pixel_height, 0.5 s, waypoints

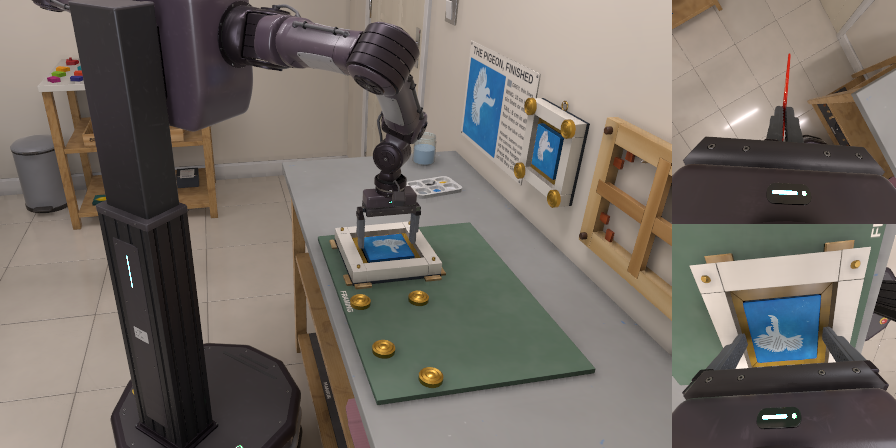R 122 662 1161, 0 100 0, -98 0 -20, 110. L -408 528 1792, 16 91 39, 92 0 -40, 3. Base. Camera 725, 0 47 88, 100 -1 0

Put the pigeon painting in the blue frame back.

R386226094500500500500 L201098197500500500497 B500500500
